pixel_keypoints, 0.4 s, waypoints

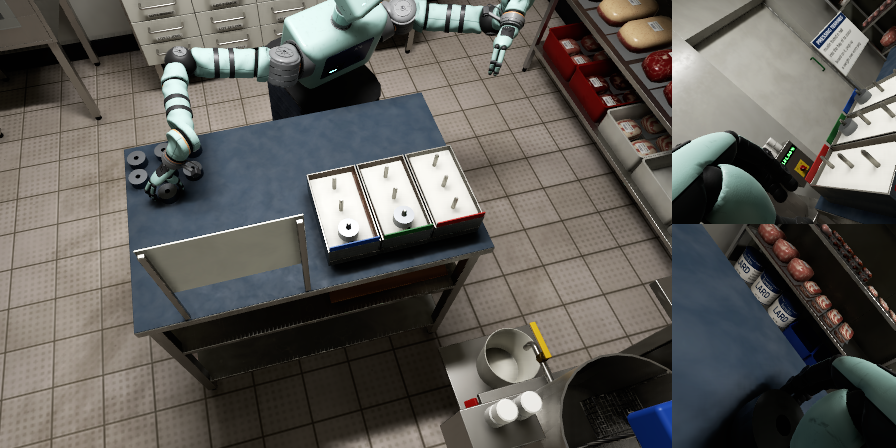R -495 -92 1444, -1 50 87, -91 36 -21, 66, tips 13 0 105, 18 79 106, 3 79 105. L 435 -428 1356, -14 81 57, 29 -52 80, 24, tips 12 -21 105, 18 -57 105, 4 -57 105. Base. Camera 2075, 0 -50 -87

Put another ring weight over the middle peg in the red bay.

R320416500342447498323456502t500513500i500488500m500487500 Lt500499500i500500500m500500500 B500500500
